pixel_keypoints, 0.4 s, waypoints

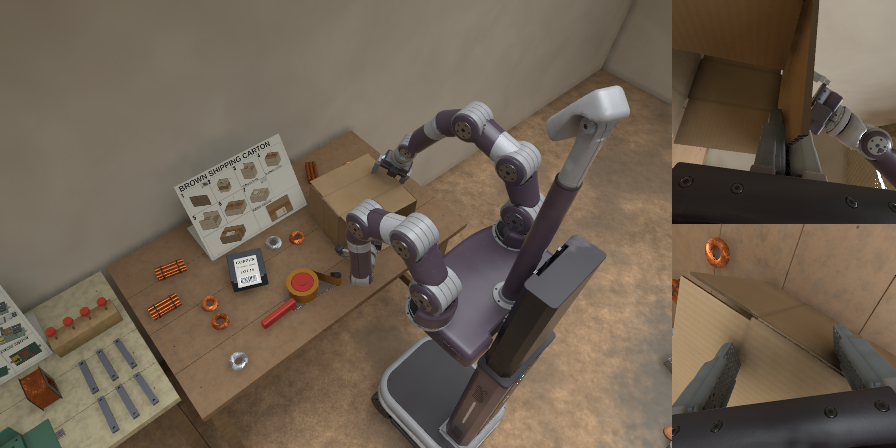R 183 -172 1803, -23 34 91, 90 44 7, 94. L 120 -17 1676, 19 -77 61, -2 -63 -78, 7. Base. Camera 1494, -1 -62 -78

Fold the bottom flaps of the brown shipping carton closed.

R562402502539417503567437500 L529532502535487505535492500 B500500499
